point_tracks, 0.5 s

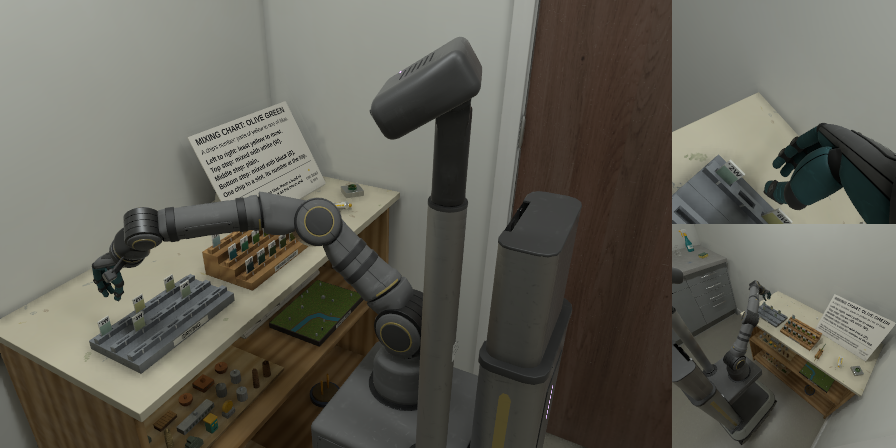R -454 141 1112, -6 86 51, -85 -31 42, 15, tips 12 26 104, 18 53 105, 4 53 105. Base. Camera 1535, -3 -89 -46
0: (102.1, 243.0, 1.050)
1: (117.2, 295.7, 1.104)
2: (105.4, 289.4, 1.119)
3: (0.012, 0.026, 0.104)
4: (0.018, 0.053, 0.105)
5: (0.004, 0.053, 0.105)
base: (0.000, 0.000, 0.000)

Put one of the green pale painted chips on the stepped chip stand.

0: (88.7, 260.3, 1.034)
1: (104.7, 313.0, 1.088)
2: (92.6, 306.3, 1.103)
3: (0.012, 0.025, 0.104)
4: (0.018, 0.052, 0.105)
